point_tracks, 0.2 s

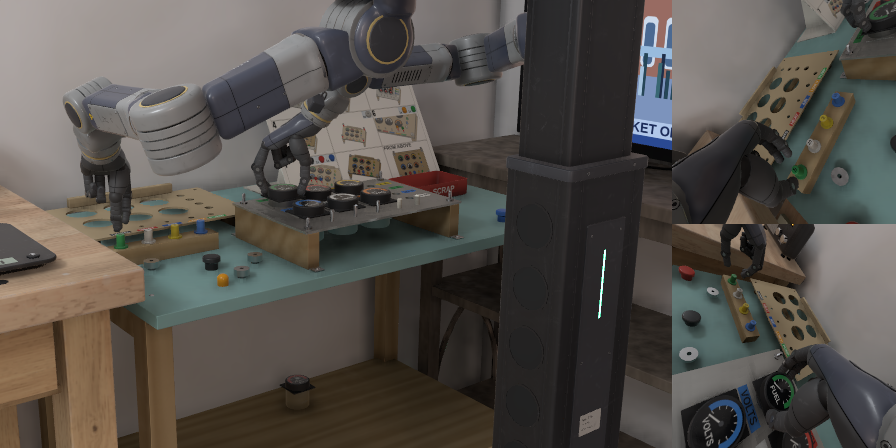R -94 -67 1700, 0 96 29, -97 -7 24, 50, tips 15 15 124, 24 80 125, 6 79 125, -10 43 56, -22 41 51. L -357 -7 1553, -1 96 27, 12 27 -95, 27, tips 15 -26 124, 23 -67 125, 6 -68 125, -10 -40 66, -21 -39 59. Base. Camera 500, 1 -96 -27
0: (281.6, 119.7, 1.666)
1: (301.4, 187.0, 1.692)
2: (264.3, 184.6, 1.709)
3: (0.015, 0.015, 0.124)
4: (0.024, 0.080, 0.125)
5: (0.006, 0.079, 0.125)
6: (-0.010, 0.043, 0.056)
7: (-0.022, 0.041, 0.051)
10: (113.8, 146.8, 1.520)
11: (116.5, 222.5, 1.531)
12: (119.2, 214.8, 1.575)
13: (0.015, -0.026, 0.124)
14: (0.023, -0.067, 0.125)
15: (0.006, -0.068, 0.125)
16: (-0.010, -0.040, 0.066)
17: (-0.021, -0.039, 0.059)
base: (0.000, 0.000, 0.000)

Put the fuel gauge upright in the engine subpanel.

0: (281.4, 122.3, 1.667)
1: (297.2, 189.2, 1.695)
2: (268.1, 187.3, 1.708)
3: (0.016, 0.030, 0.122)
4: (0.023, 0.071, 0.124)
5: (0.006, 0.072, 0.123)
6: (-0.011, 0.043, 0.056)
7: (-0.021, 0.041, 0.051)
10: (113.8, 146.8, 1.520)
11: (116.4, 222.6, 1.531)
12: (119.2, 214.8, 1.576)
15: (0.006, -0.067, 0.125)
